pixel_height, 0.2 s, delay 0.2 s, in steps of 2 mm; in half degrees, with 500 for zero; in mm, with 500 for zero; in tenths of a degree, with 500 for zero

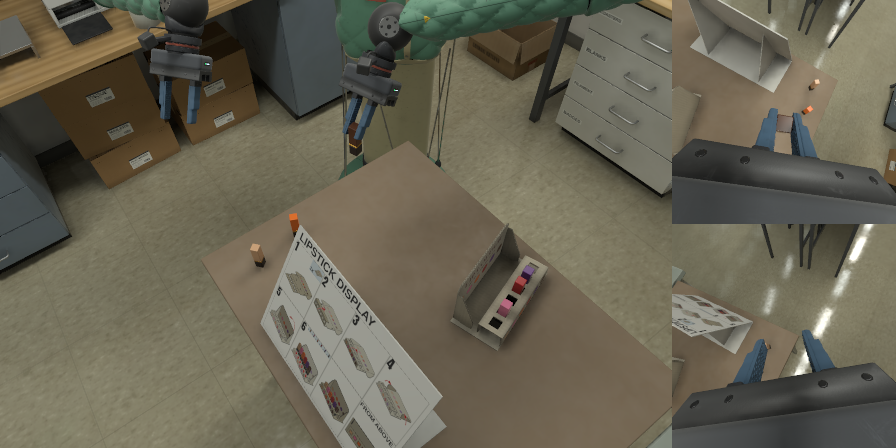R -371 677 787, -20 77 -61, -95 0 32, 50. L -21 733 772, -39 78 -48, -78 0 62, 19. Base. Camera 1931, -6 80 59, 100 8 0

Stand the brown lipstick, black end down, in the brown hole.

R178114627500500500500 L399114602501500500481 B500500500
